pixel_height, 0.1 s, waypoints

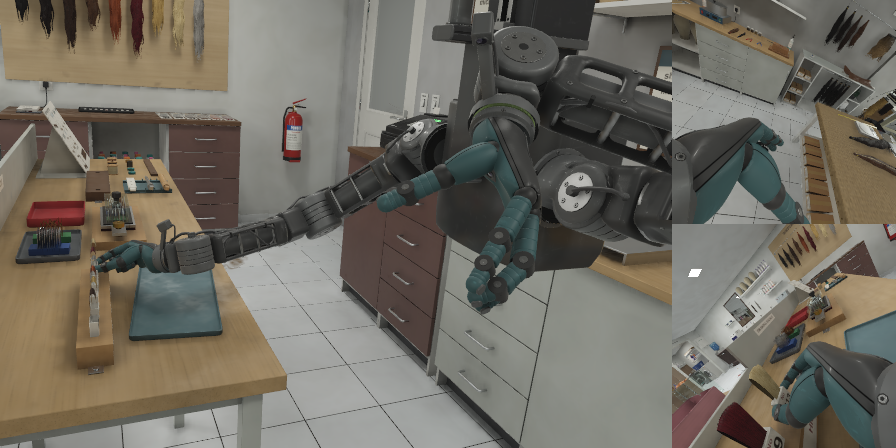R -479 449 1095, -88 32 -36, -37 2 93, 12, tips 14 28 124, 16 66 125, 6 45 63, -10 43 55. L 90 132 431, -75 59 -30, -56 -33 76, 96, tips 15 12 123, 21 -106 124, 4 -106 125, -13 -107 122. Base. Camera 512, 2 28 96, 100 -8 0

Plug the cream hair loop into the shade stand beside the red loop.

R098264064500500500488t501514496i502486496r500500500 L431238380 B500500500
